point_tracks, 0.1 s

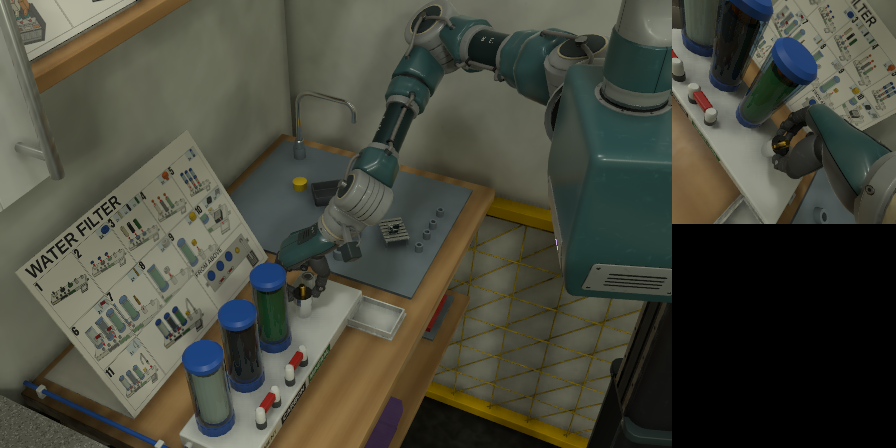R -58 117 1240, 2 77 63, -100 -1 4, 27, tips 14 26 124, 24 69 125, 7 67 125, -10 40 65, -21 39 58. Base. Camera 962, -2 -77 -64
0: (298.5, 238.1, 1.164)
1: (315.4, 290.5, 1.240)
2: (288.5, 290.3, 1.241)
3: (0.014, 0.026, 0.124)
4: (0.024, 0.069, 0.125)
5: (0.007, 0.067, 0.125)
6: (-0.010, 0.040, 0.065)
7: (-0.021, 0.039, 0.058)
base: (0.000, 0.000, 0.000)

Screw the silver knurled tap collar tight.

0: (298.7, 238.6, 1.163)
1: (310.0, 293.7, 1.233)
2: (294.1, 288.3, 1.244)
3: (0.016, 0.036, 0.121)
4: (0.023, 0.062, 0.124)
5: (0.007, 0.062, 0.123)
6: (-0.010, 0.040, 0.062)
7: (-0.020, 0.040, 0.055)
